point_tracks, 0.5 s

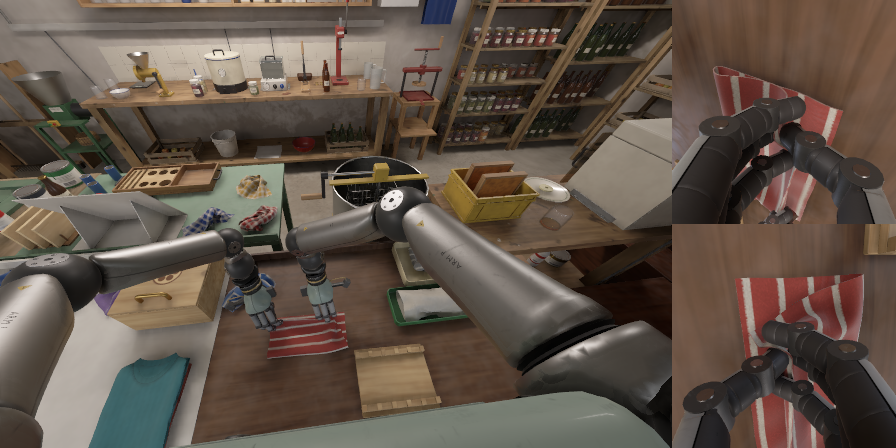R -29 297 734, 19 89 42, 11 40 -91, 0, tips 0 -6 145, 23 -5 144, 0 10 150, -23 -6 144. L -201 316 713, 28 87 40, -10 -39 92, 0, tips 0 6 145, 23 5 144, 0 -10 150, -23 3 145. Base. Camera 779, 0 -69 -73
0: (318.3, 285.4, 0.683)
1: (326.0, 311.4, 0.743)
2: (326.5, 316.1, 0.725)
3: (0.000, -0.006, 0.145)
4: (0.023, -0.005, 0.144)
5: (0.000, 0.010, 0.150)
6: (-0.023, -0.006, 0.144)
10: (255.9, 294.2, 0.665)
11: (272.3, 319.8, 0.722)
12: (271.4, 324.8, 0.704)
13: (0.000, 0.006, 0.145)
14: (0.023, 0.005, 0.144)
15: (0.000, -0.010, 0.150)
16: (-0.023, 0.003, 0.145)
base: (0.000, 0.000, 0.000)

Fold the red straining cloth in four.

0: (318.6, 285.1, 0.684)
1: (326.3, 310.9, 0.744)
2: (326.8, 315.6, 0.726)
3: (0.000, 0.004, 0.140)
5: (0.000, -0.005, 0.144)
6: (-0.023, -0.005, 0.144)
10: (256.0, 294.0, 0.667)
11: (272.4, 319.5, 0.724)
12: (271.4, 324.5, 0.706)
13: (0.000, -0.005, 0.140)
15: (0.000, 0.005, 0.144)
16: (-0.023, 0.005, 0.144)
